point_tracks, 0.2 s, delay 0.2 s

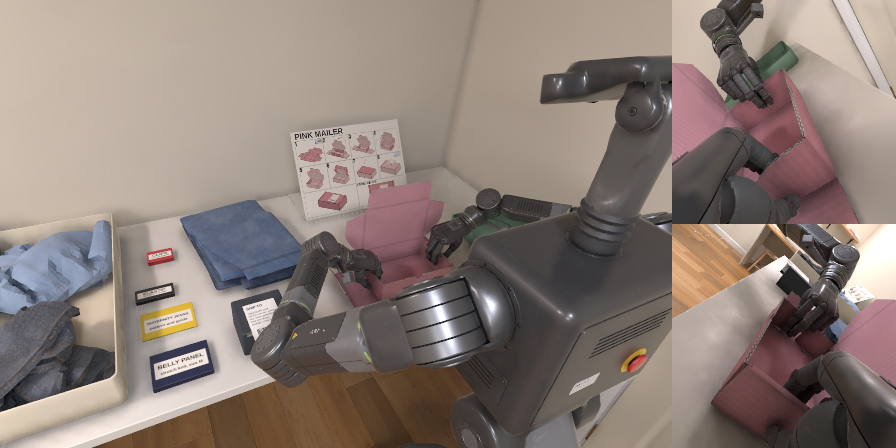R 299 107 1198, -29 81 50, -88 -1 -48, 6, tips 17 36 123, 22 57 123, 6 57 123, -11 46 58, -22 41 51. L 96 168 1120, 19 74 65, -87 43 -23, 0, tips 17 -42 123, 25 -53 126, 8 -53 126, -10 -43 56, -21 -41 51. Base. Camera 791, 5 -82 -57
0: (453.7, 226.5, 1.138)
1: (439.3, 259.2, 1.204)
2: (432.7, 259.5, 1.192)
3: (0.017, 0.036, 0.123)
4: (0.022, 0.057, 0.123)
5: (0.006, 0.057, 0.123)
6: (-0.011, 0.046, 0.058)
7: (-0.022, 0.041, 0.051)
10: (363.5, 253.8, 1.042)
11: (366.6, 285.4, 1.118)
12: (372.8, 282.0, 1.122)
13: (0.017, -0.042, 0.123)
14: (0.025, -0.053, 0.126)
15: (0.008, -0.053, 0.126)
16: (-0.010, -0.043, 0.056)
17: (-0.021, -0.041, 0.051)
base: (0.000, 0.000, 0.000)

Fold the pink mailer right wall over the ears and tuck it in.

0: (452.6, 229.4, 1.145)
1: (439.2, 262.9, 1.208)
2: (432.7, 263.1, 1.196)
4: (0.023, 0.058, 0.123)
5: (0.006, 0.057, 0.124)
6: (-0.011, 0.045, 0.059)
7: (-0.021, 0.042, 0.052)
10: (363.4, 255.7, 1.046)
11: (366.6, 287.6, 1.120)
12: (372.8, 284.3, 1.125)
13: (0.019, -0.069, 0.109)
14: (0.019, -0.035, 0.117)
15: (0.005, -0.039, 0.117)
